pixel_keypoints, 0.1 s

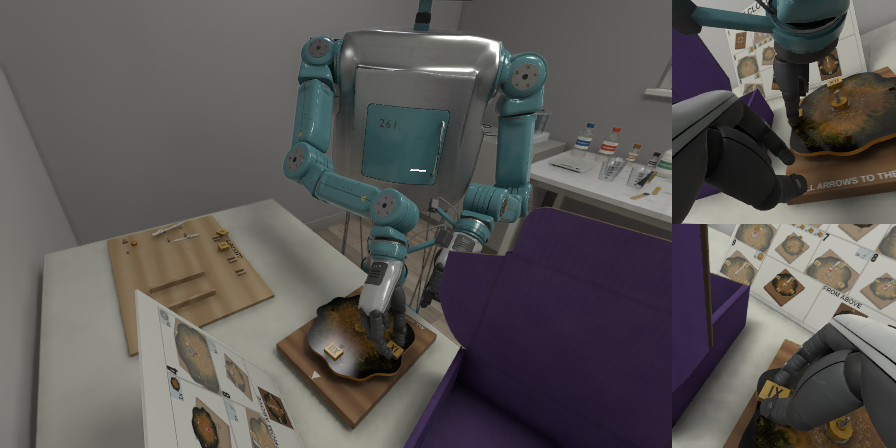R 94 197 518, 28 94 20, -70 34 -63, 6, tips 15 33 125, 16 65 125, 7 44 66. L 171 140 597, -38 86 35, 34 -22 92, 5, tips 15 -32 124, 16 -61 125, 6 -44 75. Base. Camera 1288, 5 -86 -50

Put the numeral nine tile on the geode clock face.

R538581502559673498552684506t501505499i500496499m500500500 L621530500589603504588614496t500500500i500500500m500500500 B500500500
